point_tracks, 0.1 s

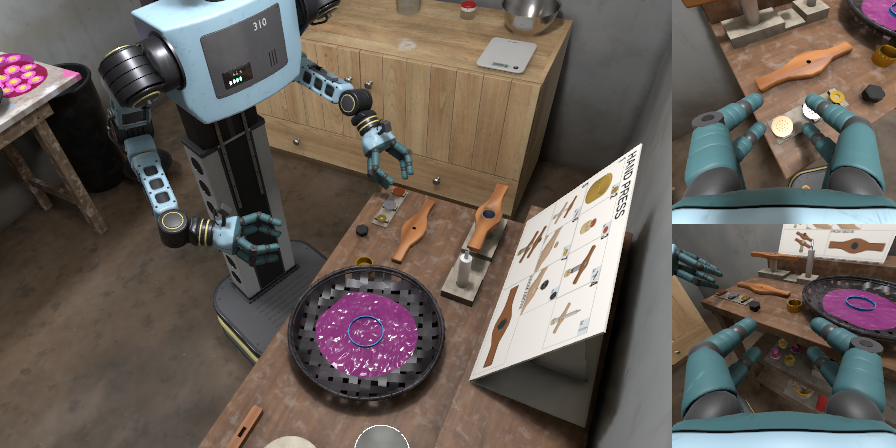R -139 37 1177, 99 12 11, -1 72 -69, 55, tips 19 -36 131, 19 35 131, -19 35 131, -19 -36 131. L 154 -119 1322, 47 88 -9, -85 42 -32, 43, tips 19 30 131, 19 -29 131, -19 -29 131, -19 29 131. Base. Camera 1745, -8 -69 -72
0: (219.4, 233.1, 1.163)
1: (274.8, 227.2, 1.203)
2: (271.8, 252.0, 1.151)
3: (0.019, -0.036, 0.131)
4: (0.019, 0.035, 0.131)
5: (-0.019, 0.035, 0.131)
6: (-0.019, -0.036, 0.131)
10: (373.4, 135.0, 1.333)
11: (386.0, 180.9, 1.312)
12: (406.0, 171.1, 1.332)
13: (0.019, 0.030, 0.131)
14: (0.019, -0.029, 0.131)
15: (-0.019, -0.029, 0.131)
16: (-0.019, 0.029, 0.131)
base: (0.000, 0.000, 0.000)

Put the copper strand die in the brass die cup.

0: (219.3, 233.2, 1.163)
1: (274.7, 227.1, 1.203)
2: (271.7, 252.1, 1.150)
4: (0.019, 0.036, 0.131)
5: (-0.019, 0.036, 0.131)
10: (378.3, 138.4, 1.343)
11: (386.1, 184.8, 1.321)
12: (407.9, 176.6, 1.336)
14: (0.019, -0.030, 0.131)
15: (-0.019, -0.030, 0.131)
16: (-0.019, 0.030, 0.131)
